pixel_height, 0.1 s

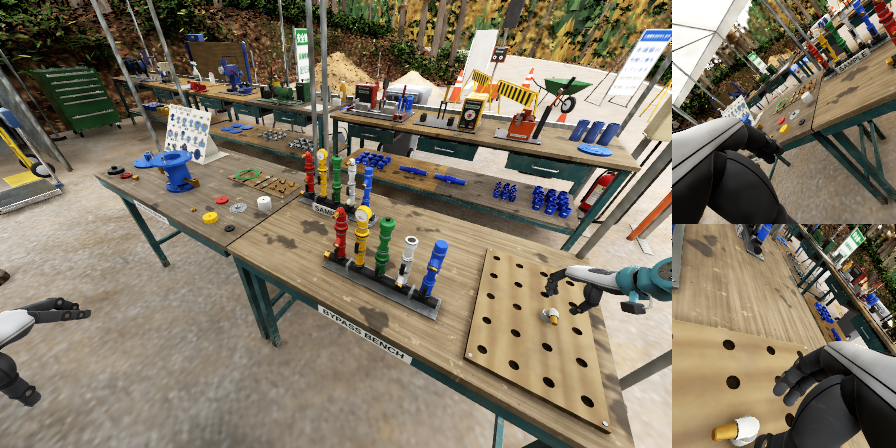R 575 535 376, 0 100 0, -22 0 98, 42, tips 15 19 125, 24 75 125, 6 75 126. L -431 390 180, -1 97 26, 3 26 -97, 96, tips 15 12 123, 21 -106 124, 4 -106 125. Base. Head -8 38. Camera 619, 0 61 79, 100 0 0

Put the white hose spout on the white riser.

R559303069500500500501t500500500i500500500m500500500 L056351229 E500500
